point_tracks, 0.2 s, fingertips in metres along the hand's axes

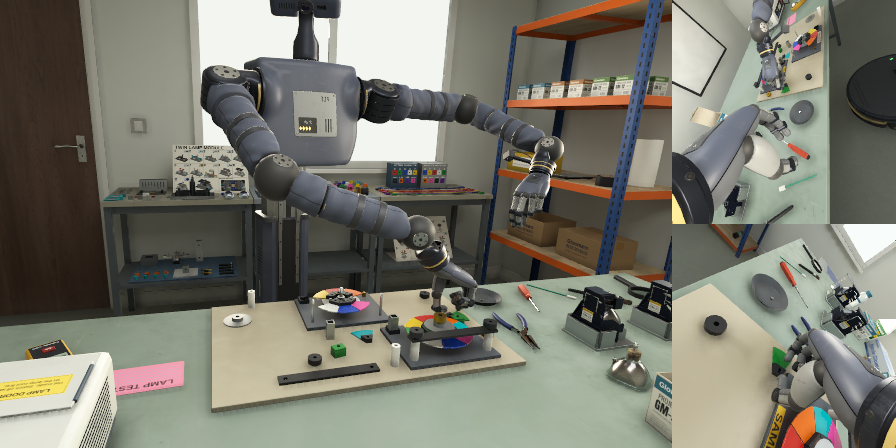R 263 203 955, 0 99 16, 94 -5 33, 12, tips 17 28 106, 17 66 108, 6 43 74, -10 40 65, -21 39 59. L 510 -7 1157, -3 97 24, 67 -16 72, 34, tips 15 -22 125, 23 -71 125, 7 -72 125, -9 -40 66, -21 -39 59. Base. Camera 444, 3 -97 -24
0: (453.1, 261.0, 0.936)
1: (444.5, 313.2, 0.949)
2: (456.6, 311.5, 0.960)
3 thumb: (0.017, 0.028, 0.106)
4 index: (0.017, 0.066, 0.108)
5 middle: (0.006, 0.043, 0.074)
6 ring: (-0.010, 0.040, 0.065)
7 little: (-0.021, 0.039, 0.059)
10: (526.0, 177.1, 1.128)
11: (523.1, 219.0, 1.177)
12: (516.2, 222.0, 1.138)
13 thumb: (0.015, -0.022, 0.125)
14 index: (0.023, -0.071, 0.125)
15 middle: (0.007, -0.072, 0.125)
16 ring: (-0.009, -0.040, 0.066)
17 little: (-0.021, -0.039, 0.059)
base: (0.000, 0.000, 0.000)

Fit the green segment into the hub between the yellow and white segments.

0: (453.1, 261.1, 0.936)
1: (444.4, 313.2, 0.950)
2: (456.5, 311.6, 0.960)
3 thumb: (0.018, 0.027, 0.106)
5 middle: (0.006, 0.044, 0.075)
6 ring: (-0.010, 0.040, 0.066)
10: (526.1, 177.1, 1.128)
11: (523.1, 219.0, 1.177)
12: (516.2, 222.0, 1.137)
14 index: (0.024, -0.071, 0.126)
16 ring: (-0.009, -0.040, 0.067)
